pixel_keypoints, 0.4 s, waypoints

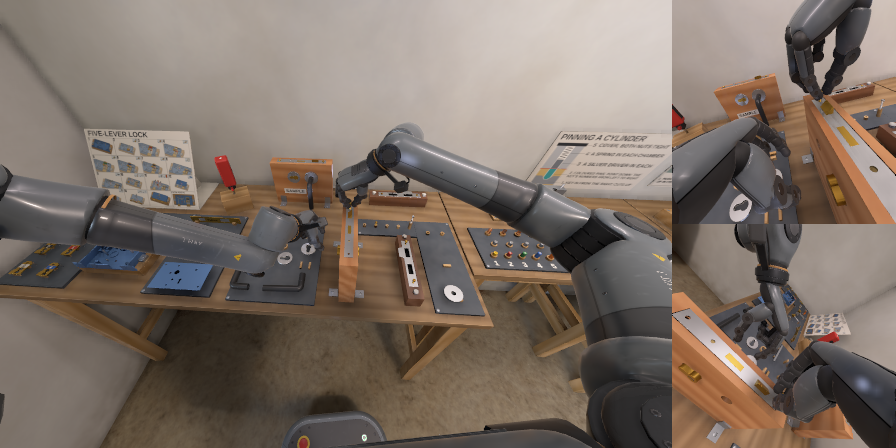R 41 -60 633, 1 53 85, -100 -4 4, 0, tips 17 36 124, 24 53 125, 6 52 124, -13 40 62. L -47 41 639, 38 60 70, 14 72 -68, 25, tips 16 -18 123, 26 -75 125, 6 -44 74, -13 -40 67. Base. Camera 612, 0 -70 -71

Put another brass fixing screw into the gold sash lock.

R515422503518467502508467503t500504499i500497499m500498499r500500500 L462480500483531495482509504t500500500i500500500m500500500r500500500 B500500500
